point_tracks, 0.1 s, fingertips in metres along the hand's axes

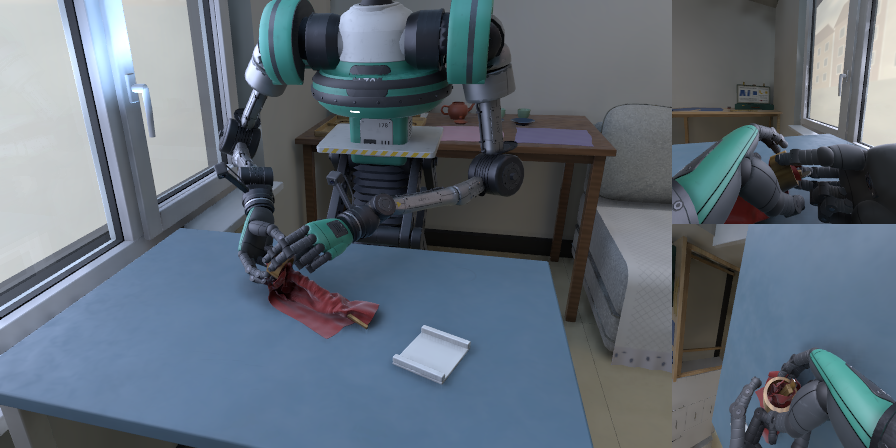R -109 68 903, 64 41 -65, -53 85 2, 45, tips 15 15 125, 24 75 125, 6 75 126, -10 43 56, -22 42 51. L -101 69 899, -78 62 9, 20 12 97, 71, tips 15 -4 124, 24 -90 126, 6 -89 125, -10 -40 66, -21 -39 60. Base. Camera 478, -3 -92 -39
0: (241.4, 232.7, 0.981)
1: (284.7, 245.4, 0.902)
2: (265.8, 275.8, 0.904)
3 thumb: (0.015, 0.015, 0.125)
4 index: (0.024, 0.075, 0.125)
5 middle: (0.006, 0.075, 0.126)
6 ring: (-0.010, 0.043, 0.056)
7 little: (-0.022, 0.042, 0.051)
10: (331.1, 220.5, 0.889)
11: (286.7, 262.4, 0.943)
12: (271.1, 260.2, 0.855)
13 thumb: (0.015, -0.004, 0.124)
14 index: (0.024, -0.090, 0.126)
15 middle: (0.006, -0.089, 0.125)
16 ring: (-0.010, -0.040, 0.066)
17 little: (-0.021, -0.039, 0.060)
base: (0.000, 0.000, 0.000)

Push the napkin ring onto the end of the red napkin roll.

0: (241.5, 232.6, 0.981)
1: (282.7, 248.8, 0.902)
2: (268.1, 272.3, 0.903)
3 thumb: (0.016, 0.035, 0.121)
4 index: (0.023, 0.066, 0.124)
5 middle: (0.006, 0.065, 0.123)
6 ring: (-0.010, 0.043, 0.055)
7 little: (-0.021, 0.041, 0.051)
10: (334.0, 220.2, 0.888)
11: (288.8, 262.1, 0.939)
12: (274.8, 260.0, 0.858)
13 thumb: (0.015, -0.009, 0.124)
14 index: (0.024, -0.086, 0.126)
15 middle: (0.006, -0.086, 0.125)
16 ring: (-0.010, -0.041, 0.065)
17 little: (-0.022, -0.039, 0.060)
